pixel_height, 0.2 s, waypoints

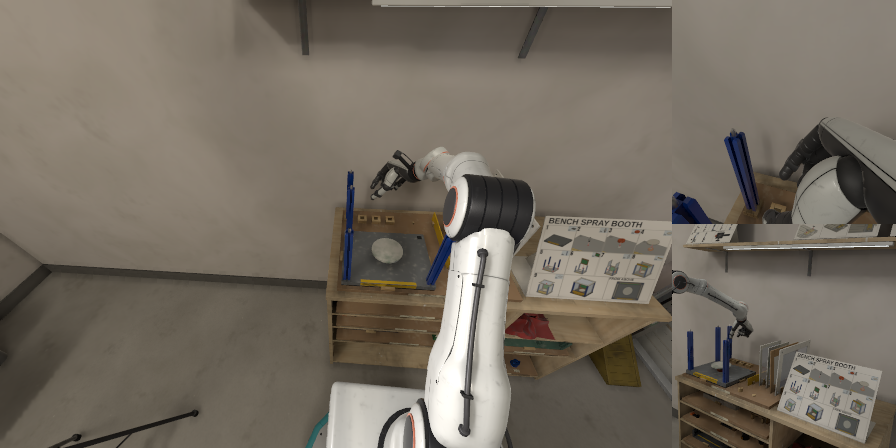R 153 588 800, -57 82 4, 8 1 100, 27, tips 21 33 176, 22 100 178, 9 62 105, -14 57 93, -30 56 85. Base. Camera 821, 0 70 72, 100 0 0

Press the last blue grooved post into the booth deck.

R367188220502501500499t500500500i500500500m500500500r500500499l500500499
